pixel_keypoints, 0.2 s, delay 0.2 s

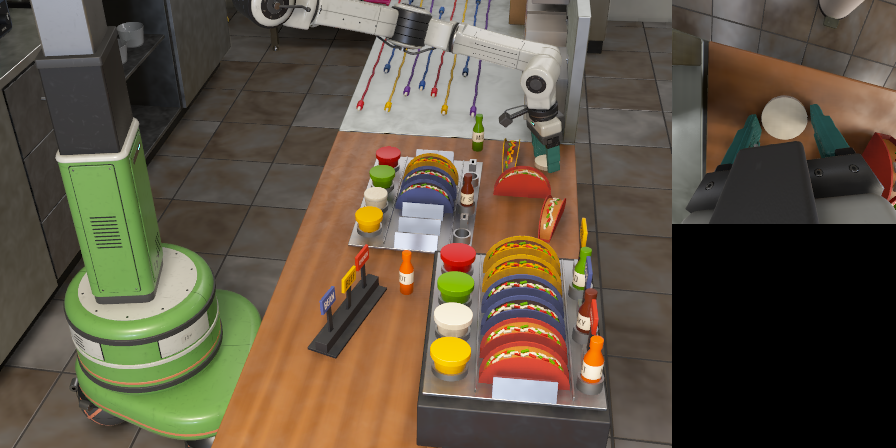R 503 -156 2082, 21 78 59, 23 55 -80, 68. Base. Camera 1917, -4 -82 -57

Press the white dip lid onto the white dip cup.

R704338500701391497714413503 B500500500
